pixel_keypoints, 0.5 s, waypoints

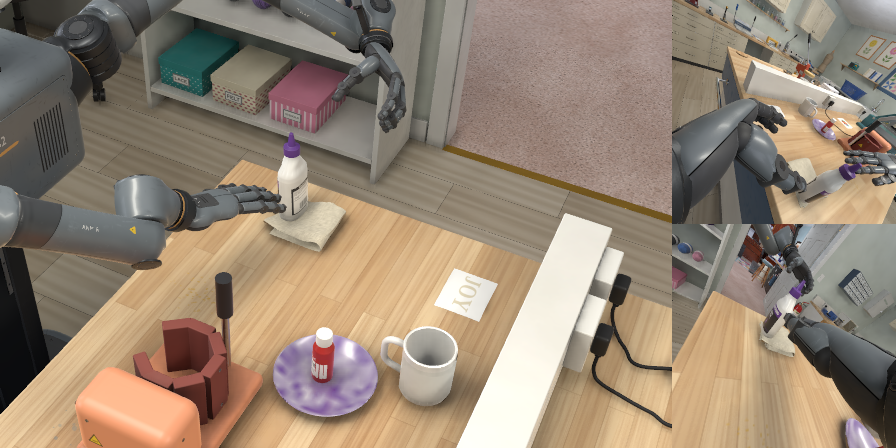R -185 21 1547, 16 62 77, 77 -56 30, 28, tips 57 103 74, 33 142 97, 6 153 101, -22 144 97. L 47 -215 1684, -55 78 -28, -81 -44 38, 84, tips 17 4 123, 28 -97 125, 6 -97 125, -17 -97 121. Camera 1982, 5 -75 -66

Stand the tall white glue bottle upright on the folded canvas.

done
